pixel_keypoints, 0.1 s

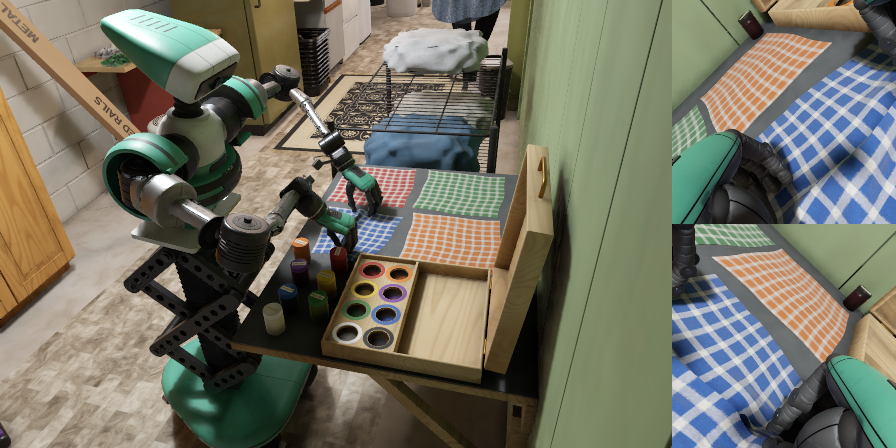R 28 61 1405, 15 82 56, 98 -7 -16, 0, tips 17 30 124, 20 44 123, 3 44 124, -13 48 121, -27 49 110. L 79 -41 1552, 8 86 50, -82 -23 53, 41, tips 15 -19 124, 21 -74 126, 4 -75 125, -12 -75 122, -28 -77 109. Base. Camera 837, -8 -83 -55

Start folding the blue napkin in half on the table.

R503478500t503534485i498484492m502494496r500500500l500500500 L523426501516476503535483500t500500500i500499500m500500500r500500500l500499500 B500500500
